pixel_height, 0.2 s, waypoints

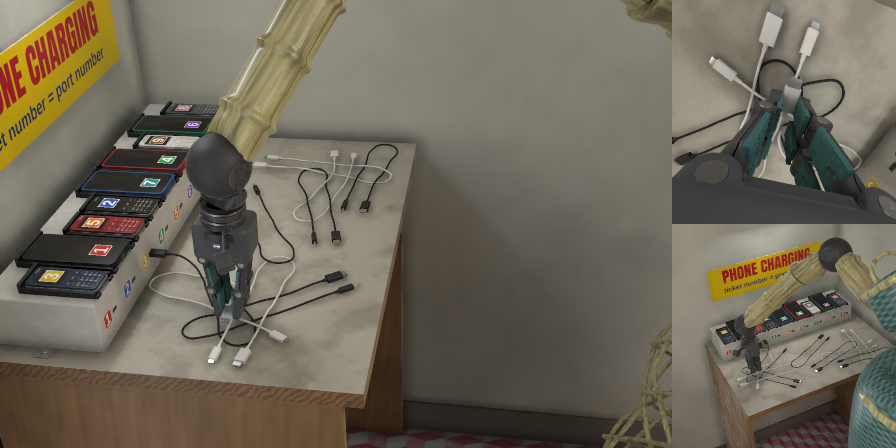R -184 750 1028, -4 100 8, -98 -6 20, 15. Base. Camera 802, -2 52 85, 100 4 0

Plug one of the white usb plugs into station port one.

R209299052498566500486
